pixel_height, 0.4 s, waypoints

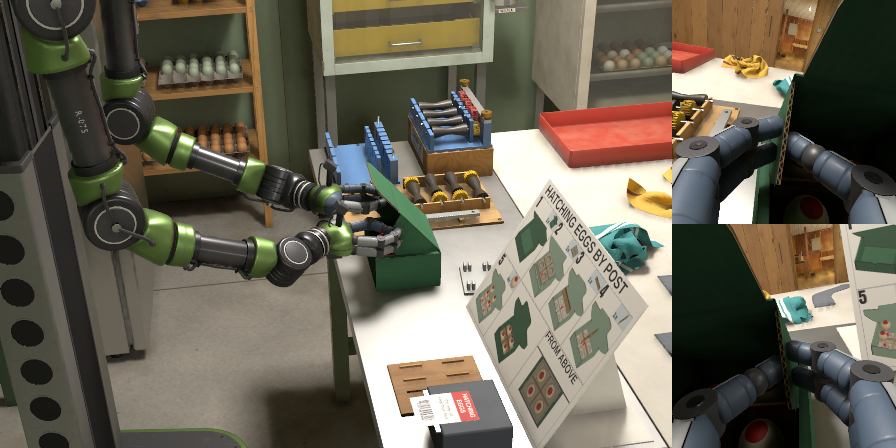R 75 928 1628, 97 9 21, 20 8 -98, 0, tips 0 -6 142, 12 9 144, -12 11 146. L 58 928 1770, 100 9 2, 3 -9 -100, 0, tips 0 6 142, 12 -8 145, -12 -11 146. Base. Camera 1051, -2 48 87, 100 4 0

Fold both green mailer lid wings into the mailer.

R391234123500500500514t500489501i500510501m500510500 L382201120500500501500t500492496i500508497m500509496 B500500500
